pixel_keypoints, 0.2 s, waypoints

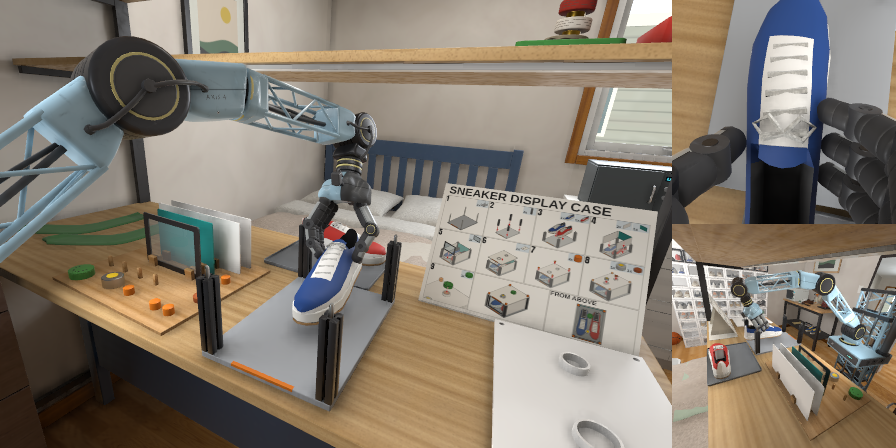R 6 60 743, -13 98 -17, -95 -7 31, 61, tips 0 -43 175, 30 34 178, 0 41 178, -30 41 178. Base. Camera 421, 6 -95 -31

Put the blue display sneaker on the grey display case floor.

R490463473494546470465539469t500521495i500488497m500489498r500489498 B500500500
